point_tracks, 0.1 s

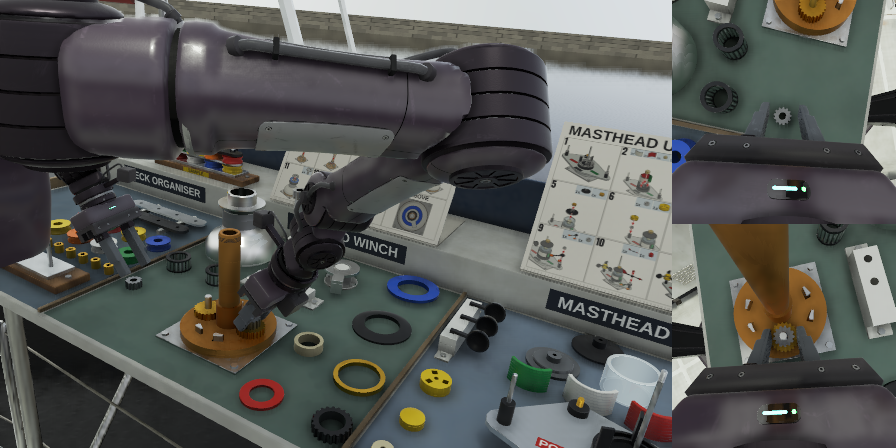R -132 147 838, -51 61 60, 60 -25 76, 36. L -371 73 968, 44 89 13, -37 31 -87, 41. Base. Camera 501, 8 -93 -37
0: (286.1, 273.8, 0.765)
1: (238.4, 322.3, 0.817)
2: (263.8, 309.0, 0.859)
10: (99.3, 204.6, 0.953)
11: (120.1, 269.5, 0.942)
12: (143.8, 256.8, 0.995)
base: (0.000, 0.000, 0.000)

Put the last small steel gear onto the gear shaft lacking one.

0: (287.6, 262.7, 0.756)
1: (229.7, 317.4, 0.792)
2: (273.3, 295.3, 0.864)
10: (99.4, 204.5, 0.953)
11: (120.2, 269.4, 0.942)
12: (143.8, 256.7, 0.995)
